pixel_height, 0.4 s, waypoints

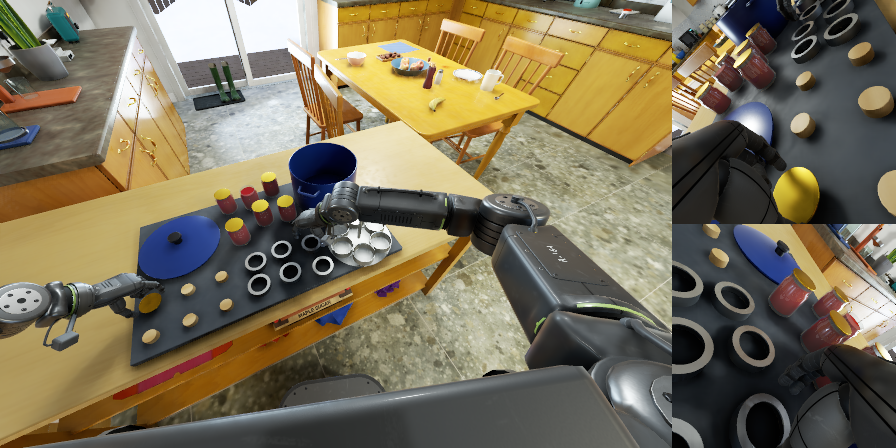R -72 532 367, 0 100 0, -91 0 41, 66, tips 13 0 105, 20 78 106, 5 79 105, -8 33 56, -18 33 50. L -444 543 194, 1 100 1, -54 2 -84, 35, tips 13 -6 105, 12 -72 105, 5 -37 62, -8 -34 55, -18 -33 50. Base. Camera 582, 0 78 62, 100 0 0

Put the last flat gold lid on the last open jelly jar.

R309238051500500500499t500500500i500500500m500501500r500500500l500500500 L148301034500500500494t500496500i500505500m500500500l501500500 B500500500
